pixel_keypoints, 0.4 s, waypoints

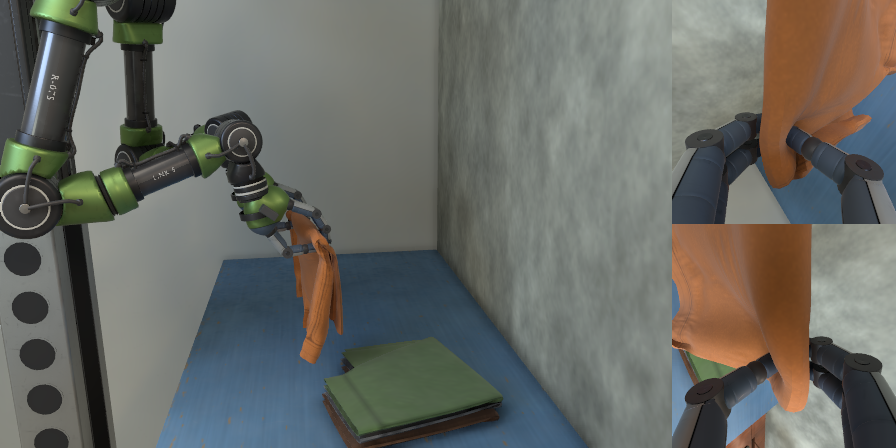R -33 35 1171, 78 53 32, 57 -82 -2, 4, tips 0 -8 141, 12 12 145, -12 14 146. L -78 -7 1349, 78 53 33, -57 82 2, 3, tips 0 8 141, 12 -13 145, -12 -11 145. Base. Camera 1408, -3 -97 -24

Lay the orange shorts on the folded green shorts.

R428474499478533499484521499t500522487i500479489m500478489 L416447500460498500464489500t500479488i500522490m500521490 B498393521
